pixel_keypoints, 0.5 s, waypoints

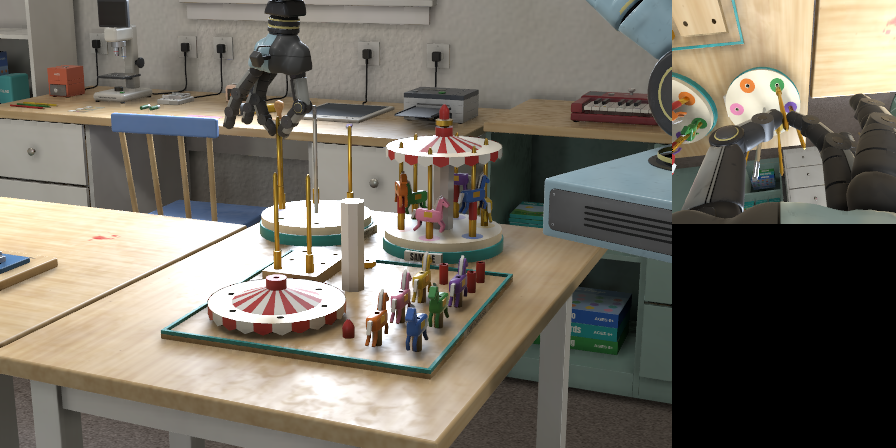R -110 -190 2055, -7 95 31, -85 -22 47, 2, tips 0 -13 175, 30 94 176, 0 12 177, -30 94 176. Base. Camera 575, -1 -97 -26

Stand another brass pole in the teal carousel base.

R446273501446366502439364501t500510495i500500500m500483493r500501500 B500500500
